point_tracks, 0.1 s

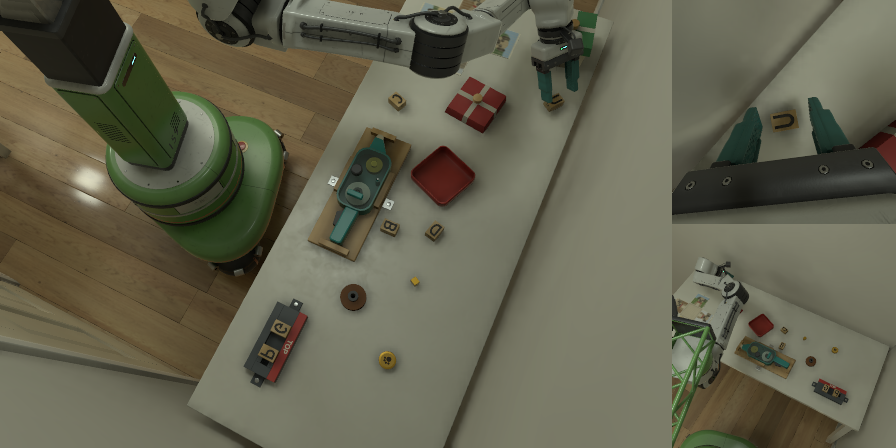R 502 -300 1237, 29 76 57, -91 41 -8, 55. Base. Camera 1165, -7 -33 -94
0: (555.0, 38.3, 1.169)
1: (572.9, 83.0, 1.240)
2: (543.9, 95.9, 1.234)
base: (0.000, 0.000, 0.000)

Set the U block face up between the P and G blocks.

0: (554.8, 40.1, 1.173)
1: (573.0, 83.9, 1.246)
2: (544.2, 97.3, 1.240)
